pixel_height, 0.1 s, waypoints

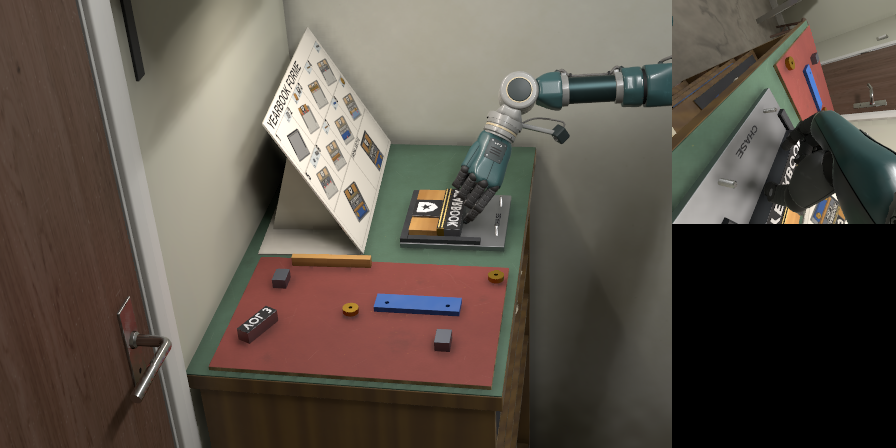R 148 1060 1736, -47 88 11, -19 1 -98, 29, tips 16 17 124, 15 78 125, 7 44 74, -10 40 66, -21 40 59. Base. Camera 1096, -5 52 85, 100 9 0

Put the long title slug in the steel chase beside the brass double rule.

R472199054500500500522t497485499i499513500m500500500r500500500l500500500 B501500500
